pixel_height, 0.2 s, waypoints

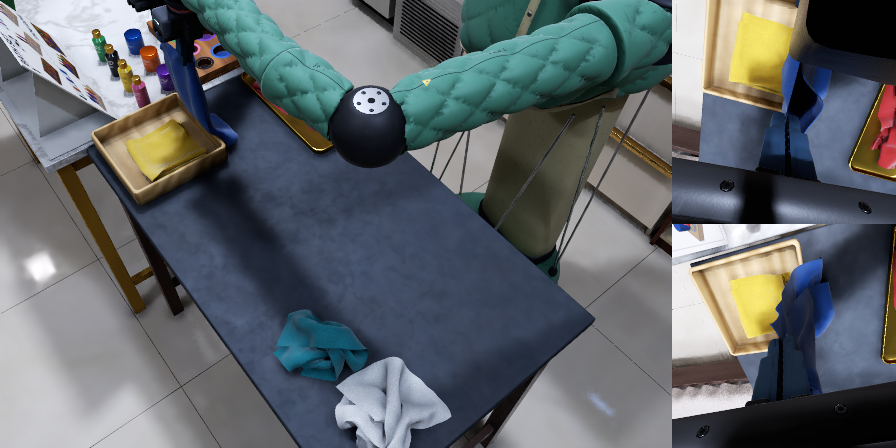R -363 833 1093, -3 99 -16, 79 13 60, 2. L -306 832 1017, -16 99 0, 78 13 61, 2. Base. Camera 1104, 0 81 58, 100 0 0

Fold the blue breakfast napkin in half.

R155044257499500502502 L177067258499500502504 B500500500
